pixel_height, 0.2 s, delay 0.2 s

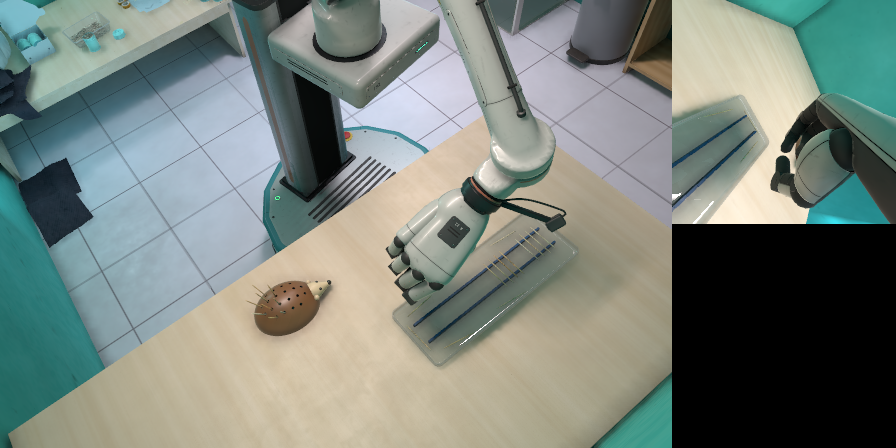R 46 873 451, -33 92 20, -60 -5 -80, 0, tips 24 52 155, 26 82 157, 9 61 105, -14 57 94, -31 55 84. Base. Camera 954, -9 83 55, 99 11 0

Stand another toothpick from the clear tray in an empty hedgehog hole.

R455269063486512471501t500500500i500500500m500500500r500500500l500500500 B500500500
